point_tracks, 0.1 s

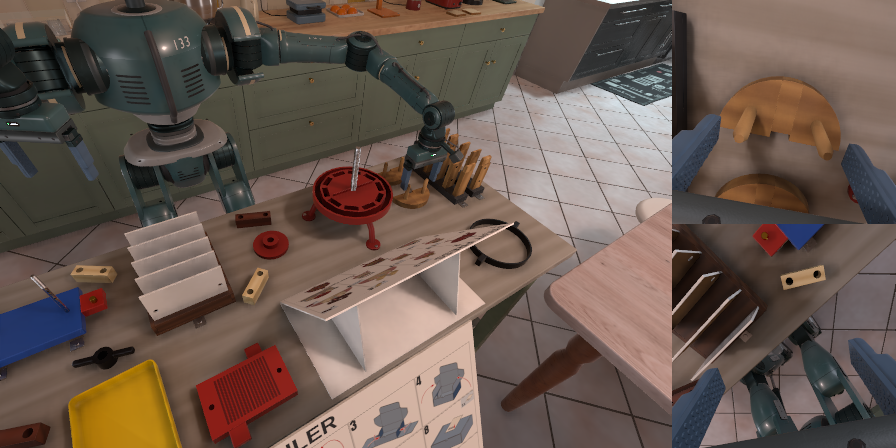R -496 -96 601, -6 69 72, -100 -4 -4, 98. L 244 -127 986, -6 70 71, -89 29 -36, 96. Base. Camera 677, 6 -70 -71
0: (16.7, 106.9, 0.514)
1: (92.5, 171.3, 0.603)
2: (24.9, 168.1, 0.598)
10: (428.4, 144.8, 0.900)
11: (401.9, 185.0, 0.965)
12: (433.2, 175.2, 1.007)
base: (0.000, 0.000, 0.000)

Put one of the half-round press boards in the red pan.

0: (16.9, 106.9, 0.514)
1: (92.6, 171.3, 0.603)
2: (24.9, 168.1, 0.598)
10: (427.1, 149.3, 0.910)
11: (406.4, 187.0, 0.982)
12: (426.8, 180.5, 1.010)
